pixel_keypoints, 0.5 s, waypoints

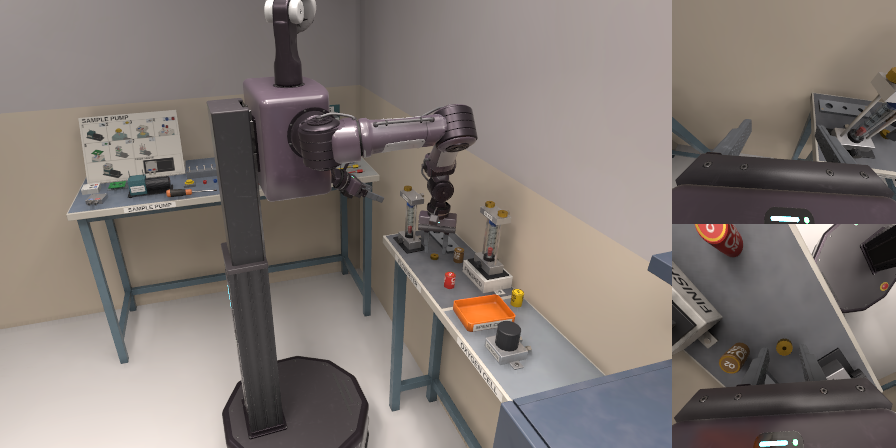R 311 79 1502, 2 89 46, -97 -10 24, 42. L 133 -107 1675, 83 30 48, 33 43 -84, 92. Base. Camera 805, -2 -89 -46

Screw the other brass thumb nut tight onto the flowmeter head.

R599494506604546507591543504 L509436500543462500531444500 B500500500
